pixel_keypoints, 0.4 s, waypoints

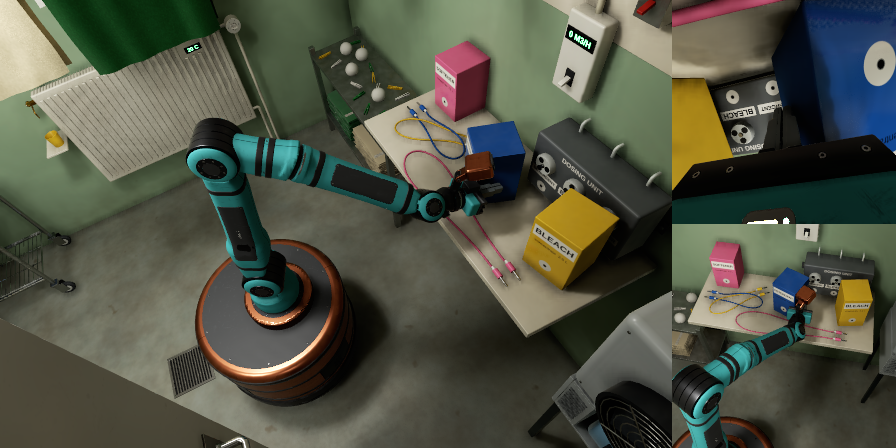R 448 -100 1209, 94 -22 26, -34 -73 60, 1. Base. Camera 1888, -19 -56 -80

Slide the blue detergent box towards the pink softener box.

R605444525644435523638426527 B500500500
